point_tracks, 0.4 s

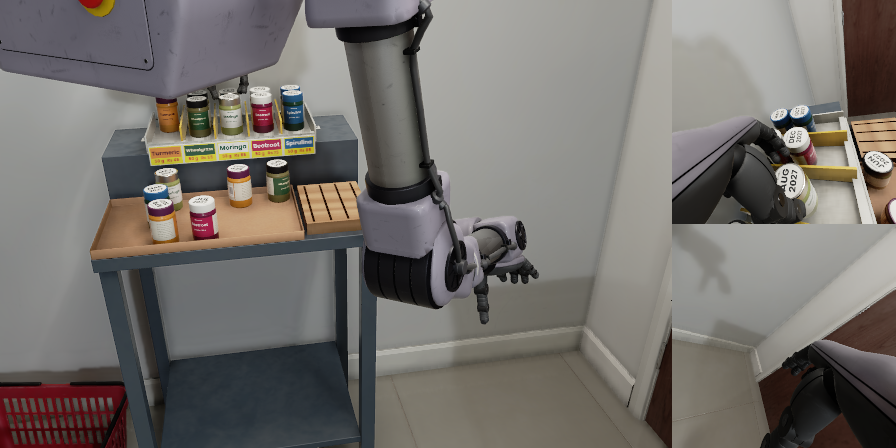R 294 132 1104, 29 83 48, 55 -55 63, 96, tips 15 -12 123, 26 105 124, 5 106 125, -16 106 122, -40 102 103. L -251 -312 1412, 16 94 29, -76 31 -57, 56, tips 15 -10 125, 24 -82 126, 5 -82 125, -11 -40 61, -27 -39 54. Base. Camera 1365, -2 -89 -45
0: (484.9, 242.0, 1.047)
1: (483.3, 315.9, 1.068)
2: (507.6, 276.1, 1.141)
3: (0.015, -0.012, 0.123)
4: (0.026, 0.105, 0.124)
5: (0.005, 0.106, 0.125)
6: (-0.016, 0.106, 0.122)
7: (-0.040, 0.102, 0.103)
10: (216.6, 36.6, 1.377)
11: (213.4, 92.6, 1.390)
12: (241.6, 86.8, 1.434)
13: (0.015, -0.010, 0.125)
14: (0.024, -0.082, 0.126)
15: (0.005, -0.082, 0.125)
16: (-0.011, -0.040, 0.061)
17: (-0.027, -0.039, 0.054)
base: (0.000, 0.000, 0.000)

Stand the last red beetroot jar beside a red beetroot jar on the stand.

0: (485.0, 242.1, 1.046)
1: (483.5, 316.1, 1.068)
2: (507.7, 276.2, 1.140)
10: (216.3, 41.0, 1.318)
11: (209.4, 99.1, 1.340)
12: (241.6, 93.8, 1.372)
13: (0.015, -0.011, 0.125)
16: (-0.011, -0.040, 0.066)
17: (-0.027, -0.038, 0.059)
